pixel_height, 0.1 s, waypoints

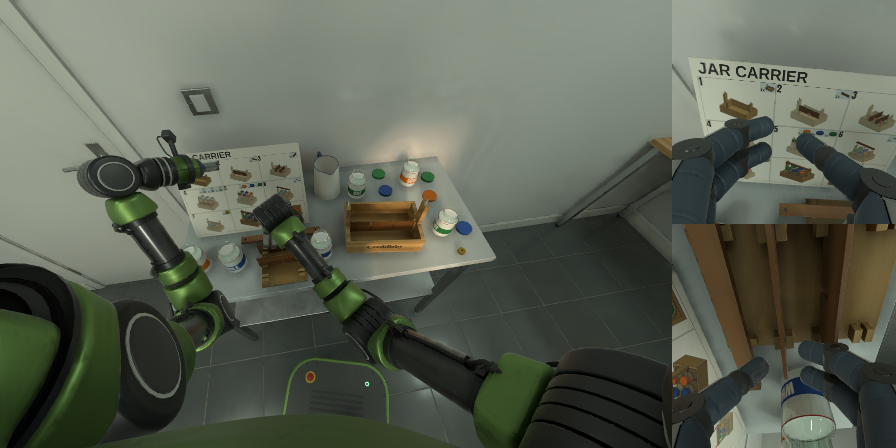R -217 687 413, -25 97 -4, 17 0 -98, 24, tips 0 -21 146, 12 20 146, -12 20 146. L -360 458 496, -12 64 76, 99 0 16, 18, tips 0 18 145, 12 -17 147, -12 -17 147. Base. Head 6 55. Camera 788, 0 82 57, 100 0 0

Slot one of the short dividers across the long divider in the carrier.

R268238098500501501501t500500500i500500500m500500500 L200167330500501501499t500500500m500500500 B500500500
